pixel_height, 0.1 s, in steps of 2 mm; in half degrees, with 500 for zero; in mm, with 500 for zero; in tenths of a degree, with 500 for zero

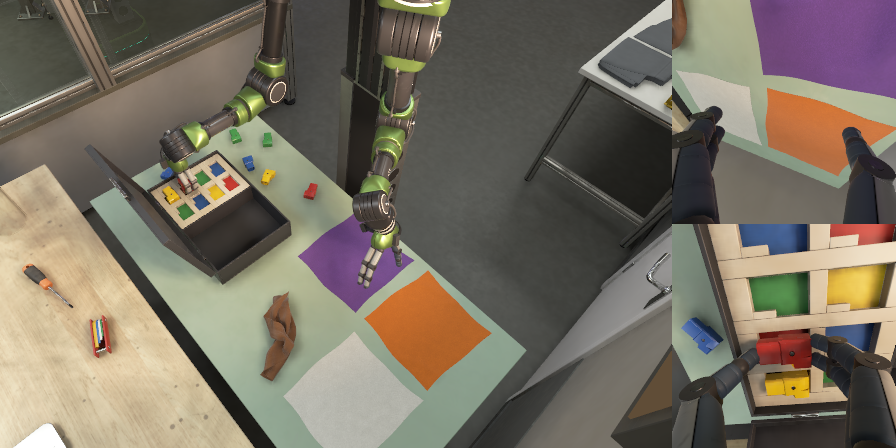R -459 1140 911, 0 100 0, 68 0 -74, 52, tips 0 -34 145, 12 35 146, -12 35 147. L 162 1104 576, -1 88 -48, 74 33 59, 126, tips 0 75 145, 12 -74 147, -12 -74 147. Base. Camera 2084, 2 83 55, 100 -3 0

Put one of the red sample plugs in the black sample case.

R184182470500500500486t500511498i500491499m500491499 L381270490 B500500500
